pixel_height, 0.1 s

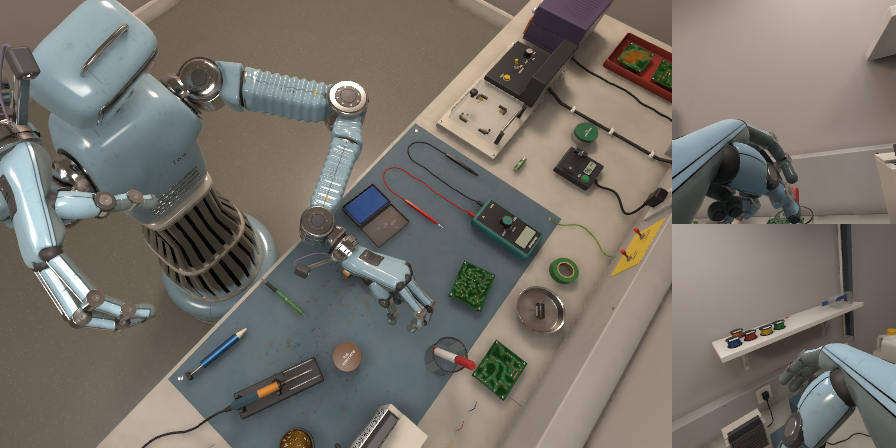R -219 441 163, 74 66 12, 12 5 -99, 108, tips 16 23 126, 25 155 127, 7 155 127, -11 156 122, -28 156 103. L 129 791 160, 22 73 -65, -84 48 26, 24, tips 17 -68 126, 26 -109 127, 6 -109 127, -9 -63 72, -20 -61 63. Camera 968, 0 91 42, 100 0 0

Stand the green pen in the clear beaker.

R141254528 L388315172510514492500t500499500i500500500m500500500r500500500l501500500
